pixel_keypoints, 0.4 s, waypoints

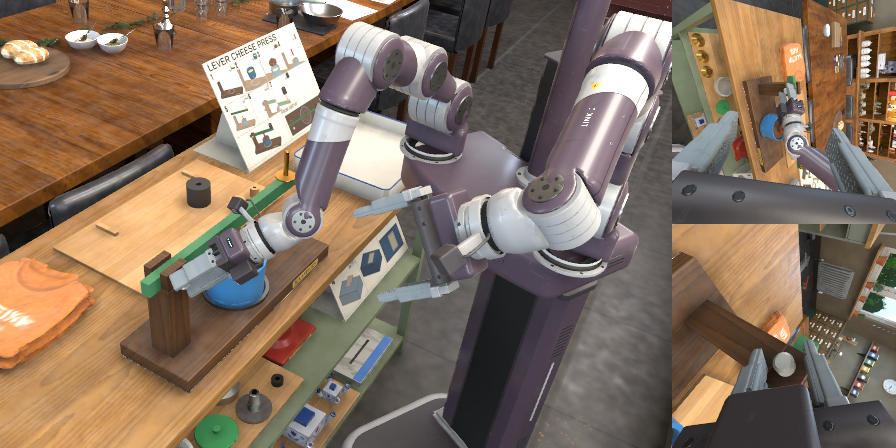R -247 98 1104, -86 50 8, -26 -30 -92, 42. L 52 35 808, -78 22 59, -28 -96 -1, 94. Base. Camera 947, 9 -81 -58

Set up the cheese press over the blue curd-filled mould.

R430500486375562487359548486 L629510500528474500554609500 B500500500
